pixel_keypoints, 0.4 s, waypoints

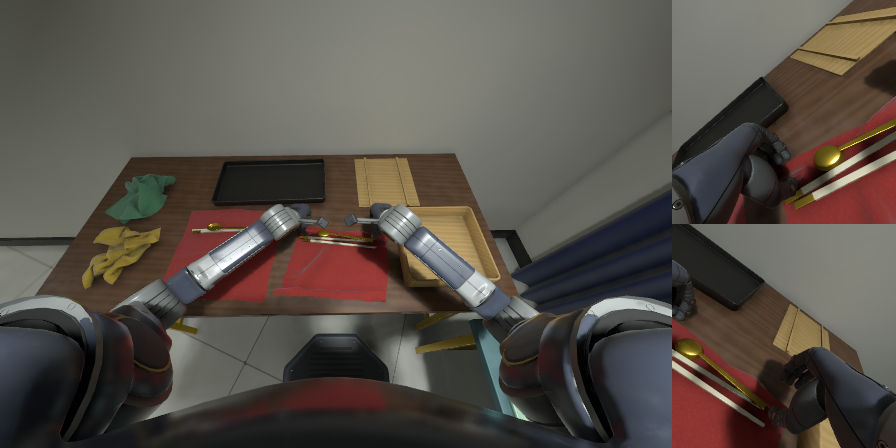R 120 14 711, -3 53 85, 6 -85 53, 39, tips 15 20 125, 21 74 125, 4 74 125, -13 75 122, -27 76 110. L -103 11 775, 6 54 84, -8 84 -53, 27, tips 15 -25 124, 21 -67 125, 4 -68 125, -12 -67 122, -28 -69 109. Base. Head 0 57. Camera 673, 0 -54 -84

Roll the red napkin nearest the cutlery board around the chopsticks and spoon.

R544471500537519496536491503t500500500i500499500m500499500r500500500l500500500 L463473504468510508470498499t501490498i500504499m500502499r500504500l500504500 B500500500
